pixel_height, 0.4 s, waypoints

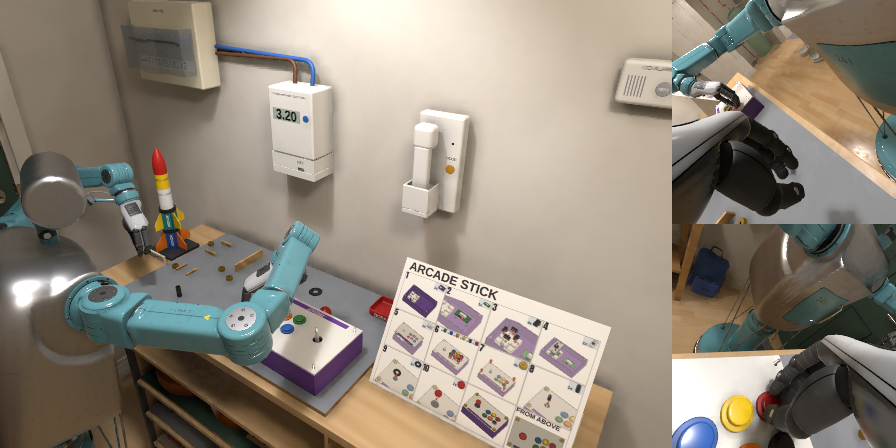R -190 744 958, 0 100 0, -100 0 -3, 10, tips 15 34 123, 23 60 125, 6 58 123. L -567 699 1194, 0 100 0, -69 0 73, 15, tips 15 -32 124, 24 -62 125, 6 -61 125. Base. Camera 842, 0 46 89, 100 1 0

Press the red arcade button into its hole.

R261309104500500500496t500503500i500497499m500501502 L140248143500500500501t500500500i500501501m500501500 B500500500
